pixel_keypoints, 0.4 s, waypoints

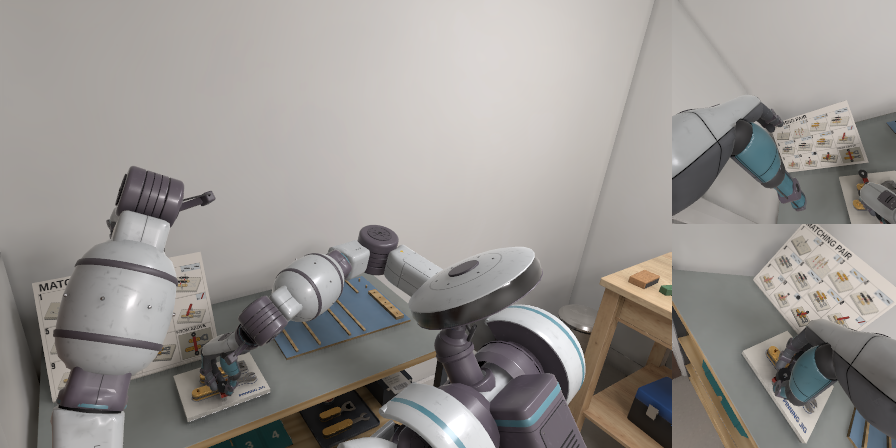R -276 393 1106, -4 92 39, -84 -24 48, 20, tips 23 37 153, 34 77 155, 9 78 154. L -381 69 894, -14 79 60, 70 51 -51, 119, tips 22 14 152, 30 -130 154, 6 -130 154. Base. Camera 884, 3 -92 -40

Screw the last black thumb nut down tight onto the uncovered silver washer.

R384677500387741499387730502t498516496i498490497m500492497 L301478502 B500500500
